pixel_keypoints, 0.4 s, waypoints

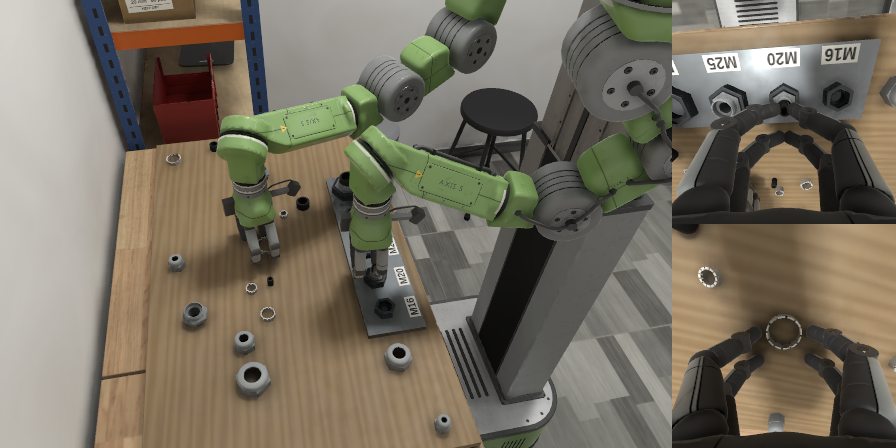R -152 39 1074, -1 69 72, 39 67 -63, 49, tips 19 -32 147, 18 33 147, -18 33 147, -18 -33 146. L 55 76 989, -1 69 73, 10 72 -68, 6, tips 18 11 146, 18 -12 145, -18 -5 144, -18 7 144. Base. Camera 832, 1 -69 -72

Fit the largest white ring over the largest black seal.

R416463501419519493424541509t499511500i500488500m500488500r500511500 L533494501530573499528553503t500502500i500499500m500499500r500501500 B500500500
